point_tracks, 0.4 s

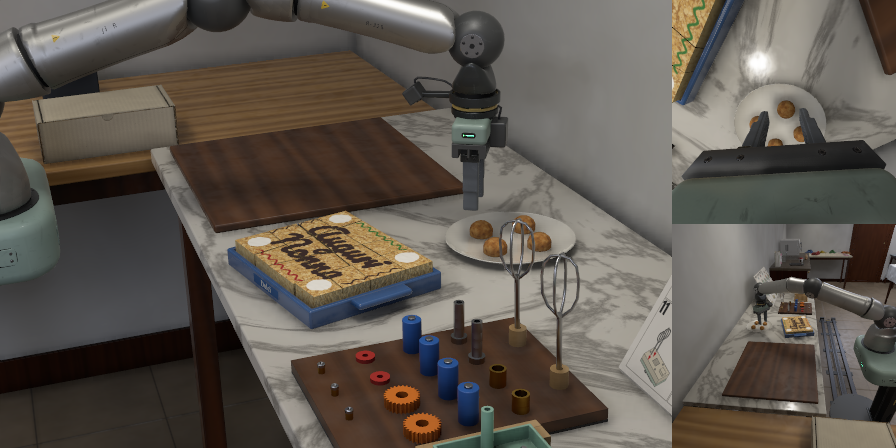R 195 -41 1567, 4 92 38, 25 -38 89, 43. Base. Camera 1441, -5 -92 -38
0: (473.6, 112.6, 1.521)
1: (469.4, 201.9, 1.539)
2: (475.7, 186.0, 1.595)
base: (0.000, 0.000, 0.000)

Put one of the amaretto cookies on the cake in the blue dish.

0: (480.4, 119.8, 1.526)
1: (477.4, 208.7, 1.544)
2: (482.1, 192.5, 1.601)
